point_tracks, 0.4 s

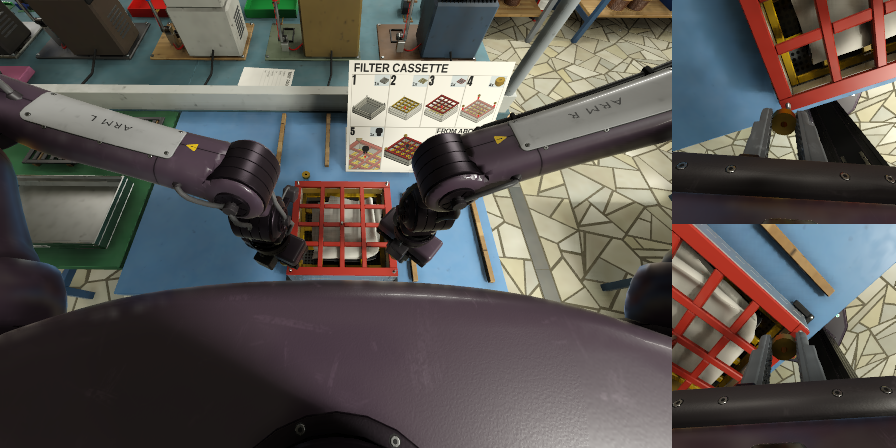R 136 64 562, 0 42 91, 74 61 -28, 24. L -113 77 558, 0 43 91, 90 39 -18, 23. Base. Camera 669, 0 -42 -91
0: (410.4, 230.7, 0.453)
1: (388.0, 245.6, 0.569)
2: (403.7, 258.2, 0.556)
10: (271.7, 237.8, 0.449)
11: (292.6, 262.0, 0.554)
12: (275.7, 254.0, 0.562)
base: (0.000, 0.000, 0.000)

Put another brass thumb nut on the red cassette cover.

0: (417.1, 241.2, 0.445)
1: (396.8, 259.1, 0.556)
2: (405.7, 262.1, 0.553)
10: (275.8, 238.5, 0.449)
11: (291.3, 260.3, 0.555)
12: (283.5, 256.6, 0.559)
